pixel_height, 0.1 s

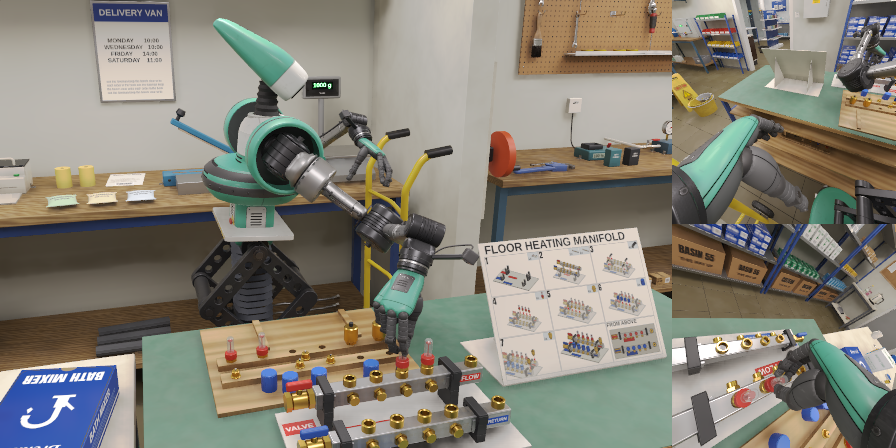R 131 577 1031, 0 100 0, -53 0 -85, 7, tips 15 36 124, 24 58 125, 7 58 125, -10 41 58, -21 40 53. L 97 461 1846, -25 84 -47, -86 3 52, 96, tips 15 12 123, 21 -106 124, 4 -106 125, -13 -107 122, -28 -104 102. Base. Camera 724, 0 31 95, 100 -1 0

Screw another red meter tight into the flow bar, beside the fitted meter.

R402345148500556500493t502509497i499495498m499496498r500501499l500501499 L365178263 B500500500
